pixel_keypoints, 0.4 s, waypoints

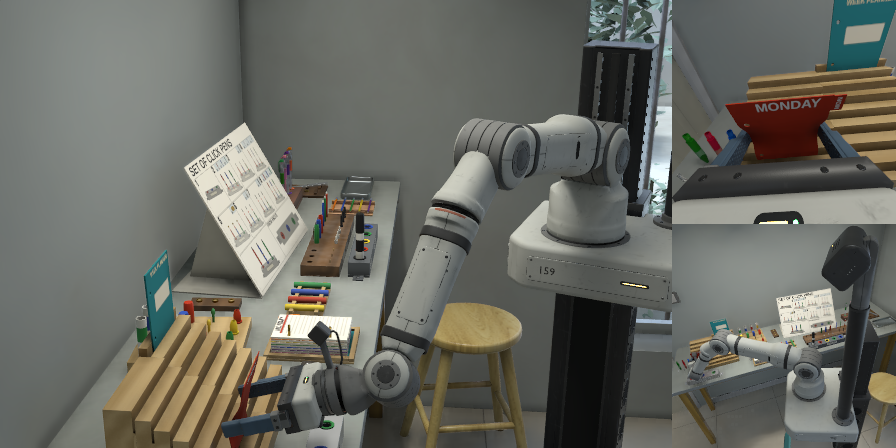R -137 264 1279, -95 22 19, 12 -32 94, 94. Base. Camera 1531, 0 -95 -32

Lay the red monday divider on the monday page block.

R483738497395794499411736496 B500500500
